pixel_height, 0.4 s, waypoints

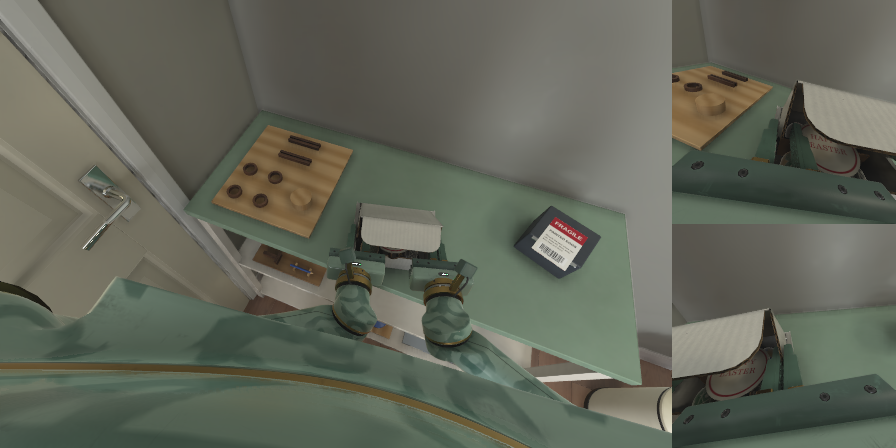R 215 573 290, 12 24 96, 99 -4 -12, 2. L 52 576 313, 13 23 96, 99 1 -14, 18. Base. Head 15 60. Camera 664, 0 87 50, 100 0 0

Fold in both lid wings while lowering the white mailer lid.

R434239088499501499502 L357241094500500500500 B500500500
